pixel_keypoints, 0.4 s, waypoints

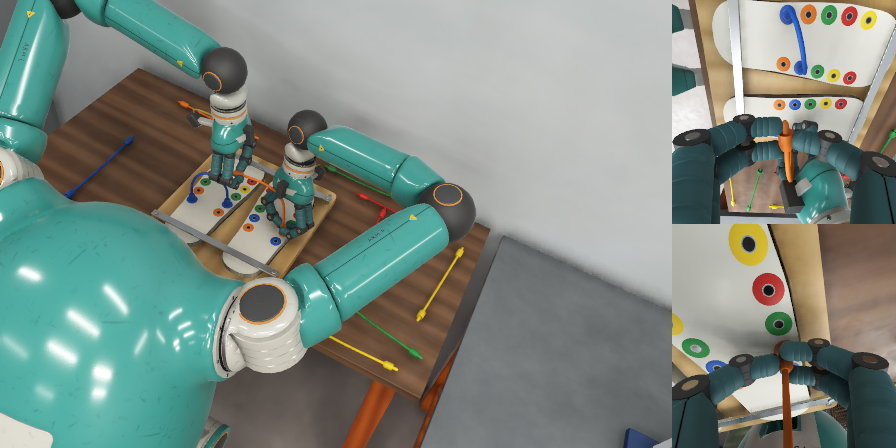R -107 12 1197, -24 77 59, 77 52 -36, 1, tips 0 -12 128, 12 5 129, -12 8 130. L -185 -88 1109, -4 66 75, 40 -68 61, 6, tips 0 14 130, 12 -9 130, -12 -9 130. Base. Camera 1752, 15 -63 -76

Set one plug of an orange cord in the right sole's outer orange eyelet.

R458437502442503502451514500t500498500i500503500m500502500 L395355500403423499398433502t500495496i500504498m500506497 B500500500
